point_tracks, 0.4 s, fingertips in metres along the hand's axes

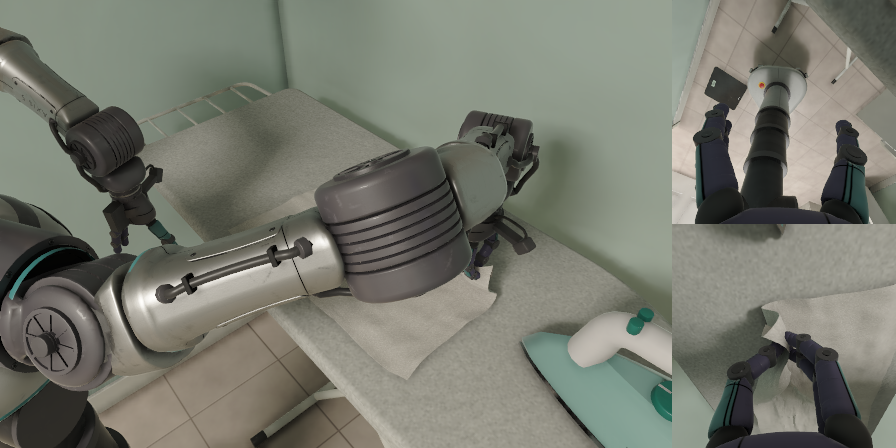R 165 51 630, 6 75 66, -80 43 -41, 0, tips 0 -5 96, 8 4 97, -8 4 98. L -247 36 703, 6 75 66, 94 19 -30, 83, tips 0 50 96, 8 -49 97, -8 -49 97. Camera 1404, -6 -75 -66
0: (486.2, 186.4, 0.550)
1: (478.9, 262.1, 0.634)
2: (467.3, 269.9, 0.626)
3 thumb: (0.000, -0.005, 0.096)
4 index: (0.008, 0.004, 0.097)
5 middle: (-0.008, 0.004, 0.098)
10: (120.0, 177.6, 0.623)
11: (182.3, 258.2, 0.687)
12: (118.0, 242.2, 0.718)
13 thumb: (0.000, 0.050, 0.096)
14 index: (0.008, -0.049, 0.097)
15 middle: (-0.008, -0.049, 0.097)

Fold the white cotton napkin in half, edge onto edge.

0: (446.6, 215.2, 0.526)
1: (444.3, 289.9, 0.610)
2: (431.9, 298.5, 0.602)
3 thumb: (0.000, 0.006, 0.091)
4 index: (0.008, -0.005, 0.093)
5 middle: (-0.008, -0.006, 0.093)
